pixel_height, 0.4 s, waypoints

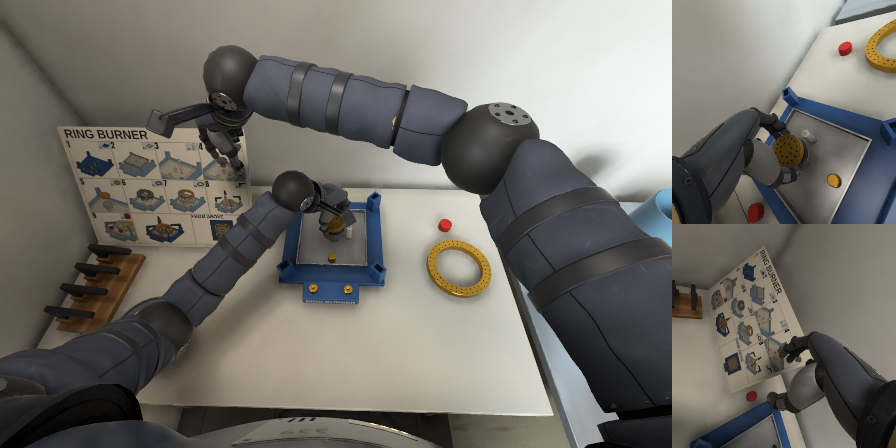R -208 388 428, 0 100 1, -68 0 73, 57, tips 15 11 124, 24 83 125, 6 83 125, -10 40 66, -22 39 60. L -6 578 422, 0 100 0, -53 0 -85, 47, tips 15 -14 124, 24 -77 125, 6 -77 125, -10 -42 56, -22 -42 51. Base. Head 6 54. Camera 672, 0 81 58, 100 0 0

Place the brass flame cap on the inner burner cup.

R227159284500500500491t501510499i499493499m500493499r500500500l500500500 L332223078500500500486t501485498i499508499m500508498r500500501l500500500 B500500500 E500500
